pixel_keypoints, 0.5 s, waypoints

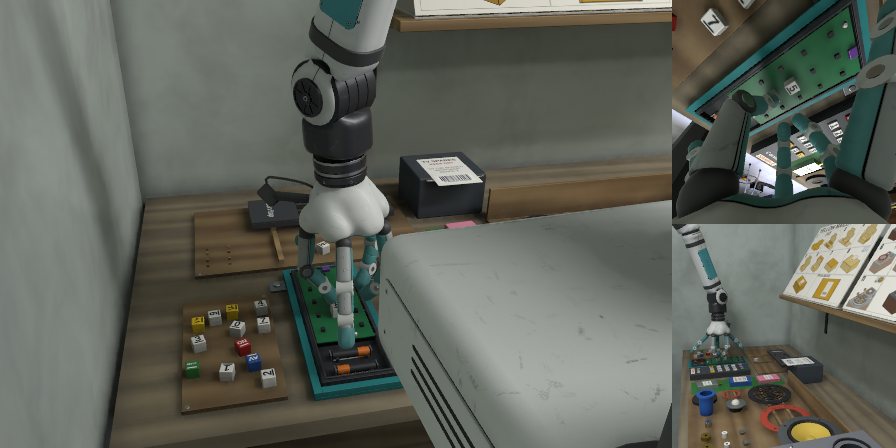R 18 77 758, 8 87 48, 96 -20 19, 26, tips 0 -24 149, 113 -37 129, 11 16 147, -12 16 147, -113 -37 129. Base. Camera 1289, 0 -89 -46

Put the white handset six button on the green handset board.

R489389666481512643500498662t500504498i499500500m500500500r500500500l500500500 B500500500
